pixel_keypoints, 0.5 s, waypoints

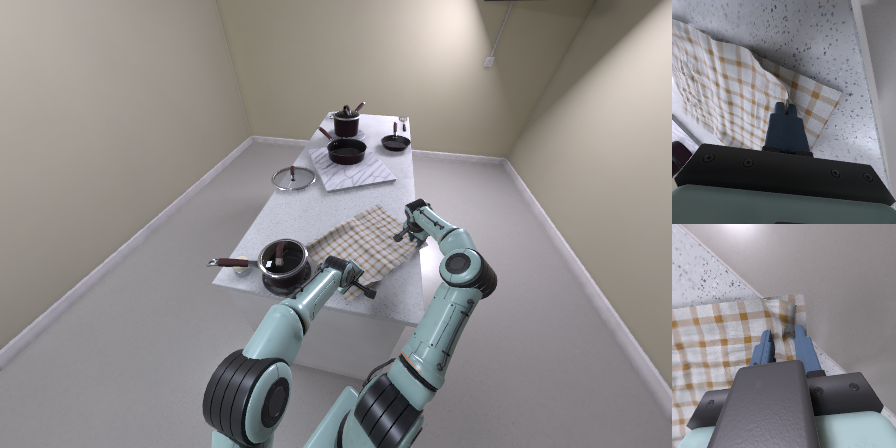R 335 69 931, 28 51 81, 64 53 -56, 28. L 59 191 761, 26 33 91, -68 73 -6, 2. Camera 1623, 0 -72 -69

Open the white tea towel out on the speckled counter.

R580493473572509482587522473 L507579495511594491518583494
